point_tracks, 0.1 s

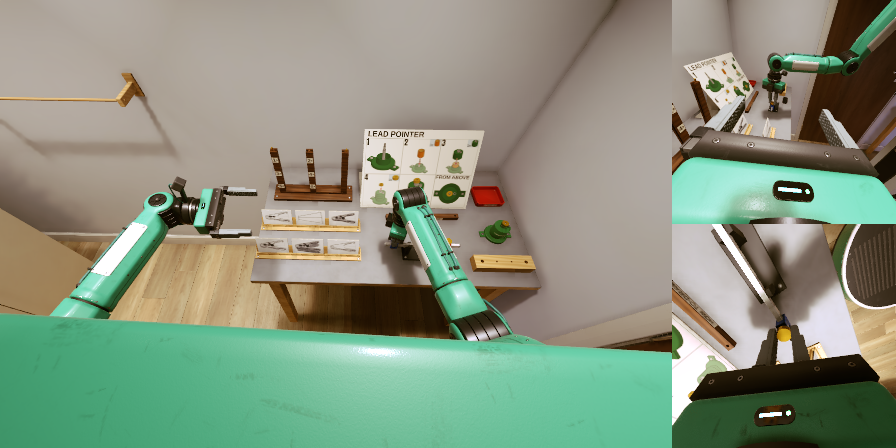R 200 51 933, 0 54 84, -37 78 -50, 20. L -220 -31 711, 100 1 7, 3 87 -49, 110. Base. Camera 911, 0 -54 -84
0: (401.9, 218.2, 0.832)
1: (396.2, 233.4, 0.943)
2: (393.0, 243.1, 0.923)
10: (200.1, 210.2, 0.702)
11: (245.3, 233.6, 0.679)
12: (251.8, 190.3, 0.743)
base: (0.000, 0.000, 0.000)

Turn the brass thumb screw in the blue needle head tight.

0: (401.9, 218.4, 0.833)
1: (396.6, 232.2, 0.947)
2: (392.6, 244.6, 0.921)
10: (200.1, 210.2, 0.702)
11: (245.3, 233.6, 0.679)
12: (251.8, 190.2, 0.743)
